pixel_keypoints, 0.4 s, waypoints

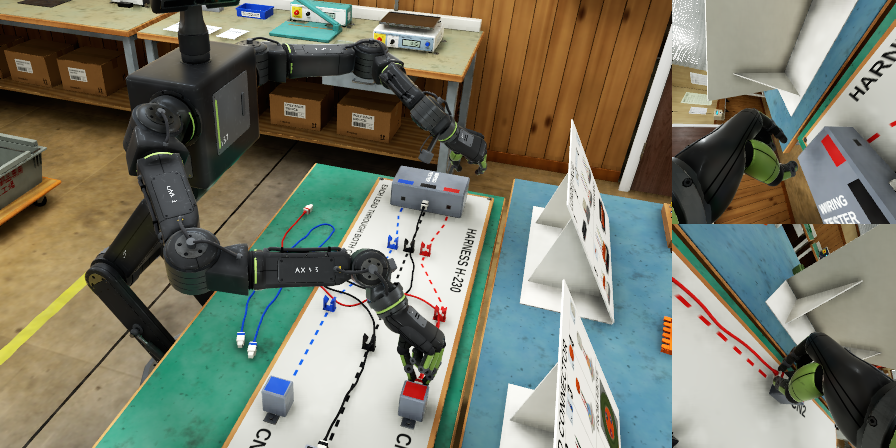R 147 273 1084, -6 96 27, 96 13 -25, 1, tips 17 36 123, 16 59 126, 6 45 63, -10 43 56, -22 42 51. L 340 -141 1567, 16 43 89, -94 -20 27, 19, tips 15 -23 124, 16 -71 125, 6 -44 74, -10 -40 66, -22 -39 60. Base. Camera 884, 2 -83 -56

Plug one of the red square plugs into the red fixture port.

R589631503577722503586726504t500509497i502489497m500500500r501499500l501499500 L632379498621415499639420498t500500500i500500500m500500500r500500500l500500500 B500500499
